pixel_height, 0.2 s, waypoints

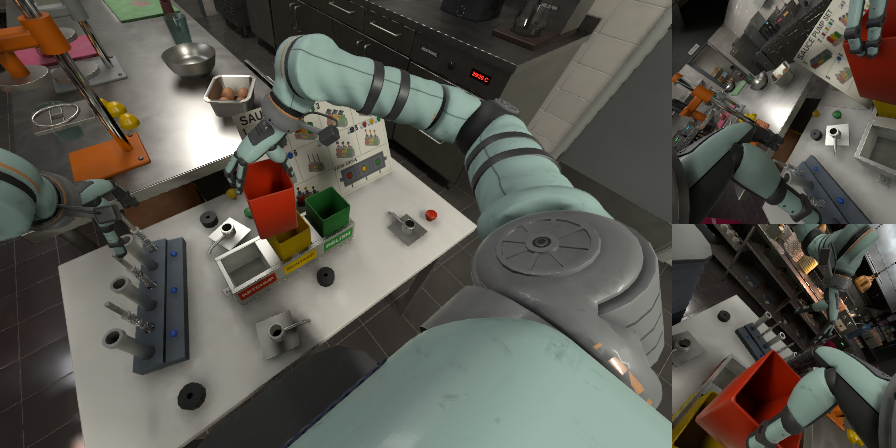R -120 351 357, -3 99 10, -91 1 -41, 81, tips 13 -10 103, 17 85 105, 3 82 105. L -323 358 258, 0 100 0, 27 0 -96, 81, tips 13 10 103, 18 -89 104, 3 -90 105. Base. Head -36 51. Camera 652, 2 80 60, 100 -3 0

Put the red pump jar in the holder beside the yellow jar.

R239194295501486501486t500520503i500487503m500490500 L125224295500499500500 B500500500
